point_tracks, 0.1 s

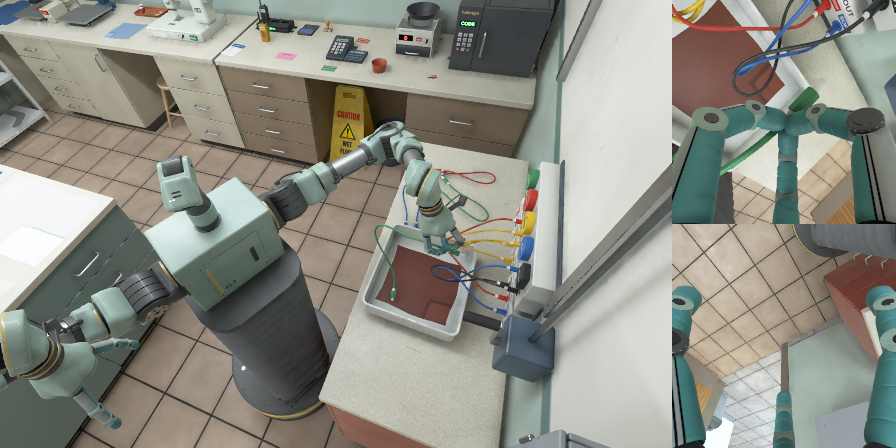R -448 308 682, 8 60 79, 99 -14 0, 142, tips 0 -82 147, 71 41 147, -71 41 147. L 303 70 982, 40 71 58, 76 9 -64, 1, tips 0 9 131, 8 -1 134, -8 0 135. Base. Camera 1132, -8 -60 -79
0: (58.2, 365.5, 0.587)
1: (60.2, 389.3, 0.682)
2: (143.8, 377.3, 0.683)
3: (0.000, -0.082, 0.147)
4: (0.071, 0.041, 0.147)
5: (-0.071, 0.041, 0.147)
10: (434.1, 217.1, 0.913)
11: (448.3, 248.9, 0.975)
12: (440.9, 247.8, 0.989)
13: (0.000, 0.009, 0.131)
14: (0.008, -0.001, 0.134)
15: (-0.008, 0.000, 0.135)
base: (0.000, 0.000, 0.000)

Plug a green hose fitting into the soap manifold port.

0: (58.2, 365.4, 0.587)
1: (60.2, 389.3, 0.682)
2: (143.8, 377.3, 0.683)
10: (445.8, 216.5, 0.940)
11: (461.0, 247.8, 0.997)
12: (454.2, 247.1, 1.010)
13: (0.000, 0.003, 0.127)
14: (-0.007, 0.004, 0.123)
15: (0.007, 0.004, 0.123)
